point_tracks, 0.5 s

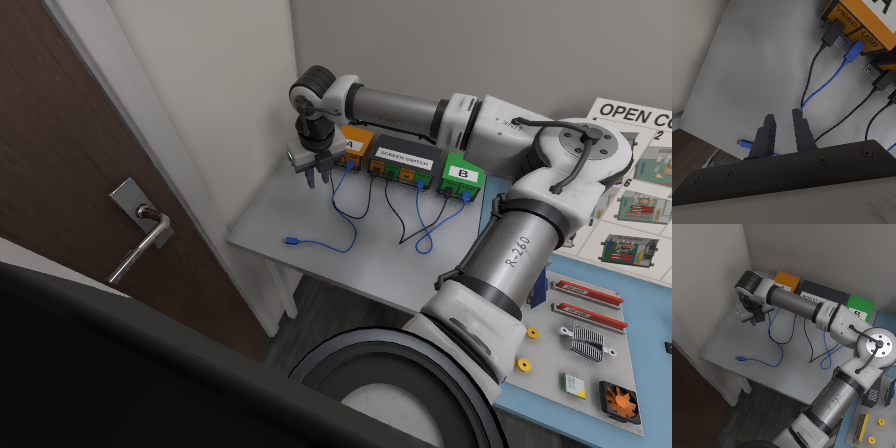R -41 -101 669, -3 49 87, 90 -37 24, 24. Camera 574, 0 -58 -81
0: (315.5, 139.8, 0.565)
1: (308.2, 181.9, 0.664)
2: (325.9, 175.5, 0.674)

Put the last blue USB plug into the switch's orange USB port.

0: (297.5, 152.4, 0.542)
1: (294.4, 199.1, 0.634)
2: (309.0, 187.6, 0.652)
